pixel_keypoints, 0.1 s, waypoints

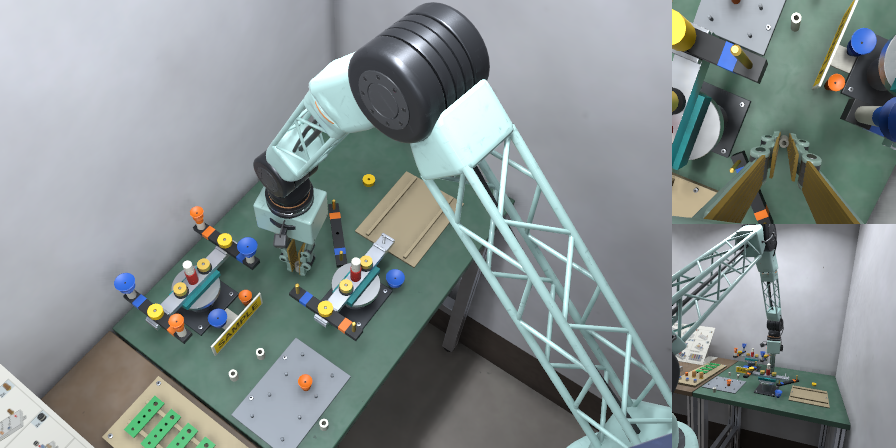R -81 83 1481, 2 55 84, -93 -30 22, 15. Base. Camera 1312, -1 -55 -84

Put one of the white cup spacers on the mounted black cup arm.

R458504491467554492455547491 B500500501
